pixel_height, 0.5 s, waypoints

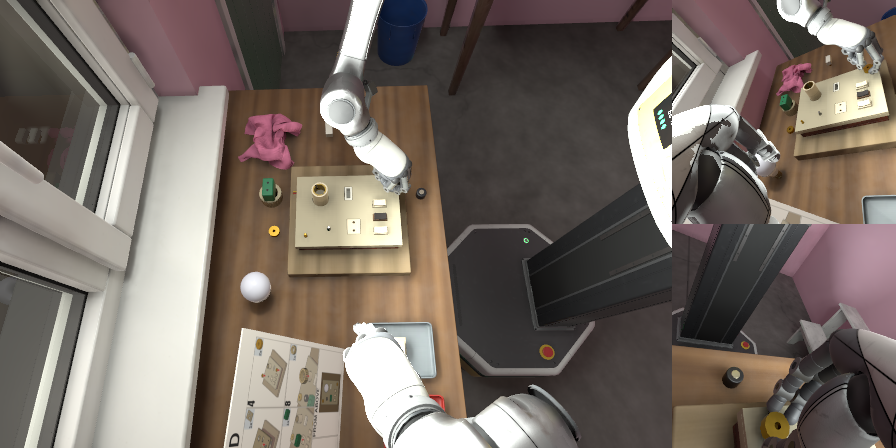R 93 784 418, 0 100 0, 81 0 -59, 20, tips 16 34 134, 27 70 136, 7 70 136, -11 47 60. L 47 583 22, 0 100 0, 51 -1 -86, 73, tips 9 10 133, 16 -111 135, 7 -47 80, -11 -43 71. Base. Camera 871, -3 93 37, 100 3 0

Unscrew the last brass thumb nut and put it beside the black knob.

R387178086500607500515t499492500i499505499m500507499r500497508 L381365288500500500499t500499500i500498500m500500500r500500500 B500500500
